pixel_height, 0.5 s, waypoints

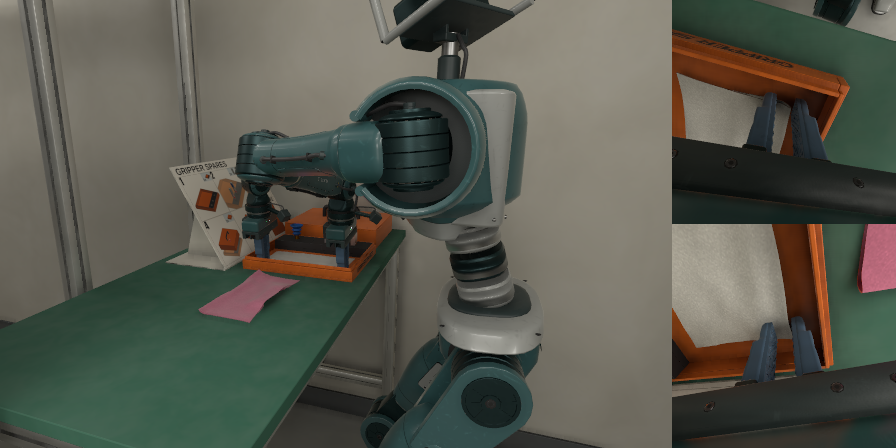R -195 365 1103, 3 99 11, -32 11 -94, 17. L 20 365 1035, 4 99 11, -31 12 -94, 17. Base. Camera 389, 0 24 97, 100 0 0

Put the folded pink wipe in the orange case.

R262255030500500500500 L342263030500500500500 B500500500
